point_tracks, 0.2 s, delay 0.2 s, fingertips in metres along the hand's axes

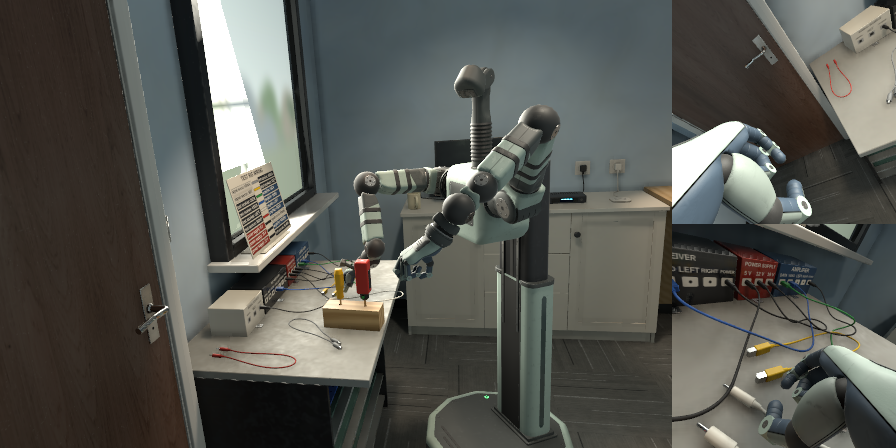R 22 249 1844, -42 89 16, -14 -24 96, 8, tips 15 25 90, 15 55 92, 5 36 63, -8 34 56. L 183 133 1157, 6 91 41, 99 -11 10, 13, tips 14 -21 91, 14 -58 92, 6 -37 62, -8 -34 56. Base. Camera 739, -8 -96 -25
0: (354.7, 261.3, 1.825)
1: (341.6, 291.0, 1.830)
2: (340.4, 288.2, 1.857)
3 thumb: (0.015, 0.025, 0.090)
4 index: (0.015, 0.055, 0.092)
5 middle: (0.005, 0.036, 0.063)
6 ring: (-0.008, 0.034, 0.056)
10: (413.0, 233.6, 1.107)
11: (419.8, 278.8, 1.159)
12: (406.0, 280.5, 1.155)
13 thumb: (0.014, -0.021, 0.091)
14 index: (0.014, -0.058, 0.092)
15 middle: (0.006, -0.037, 0.062)
16 ring: (-0.008, -0.034, 0.056)
base: (0.000, 0.000, 0.000)

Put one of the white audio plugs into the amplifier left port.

0: (355.0, 262.3, 1.826)
1: (341.9, 291.9, 1.832)
2: (340.8, 289.2, 1.858)
3 thumb: (0.015, 0.026, 0.090)
4 index: (0.015, 0.053, 0.092)
10: (413.1, 233.5, 1.108)
11: (420.0, 278.6, 1.159)
12: (405.9, 280.4, 1.155)
15 middle: (0.006, -0.036, 0.062)
16 ring: (-0.009, -0.034, 0.056)
